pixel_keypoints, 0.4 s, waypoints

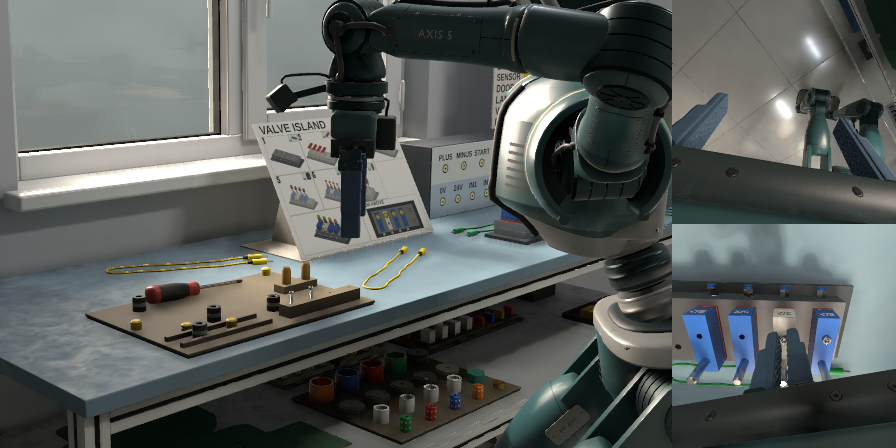R 443 -52 2175, -1 98 21, -49 18 -85, 8. L 20 -9 1094, -1 98 21, 8 -20 98, 110. Base. Camera 475, 1 -98 -21

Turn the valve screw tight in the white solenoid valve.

R697384500693461504695467496 L519329500 B500500500
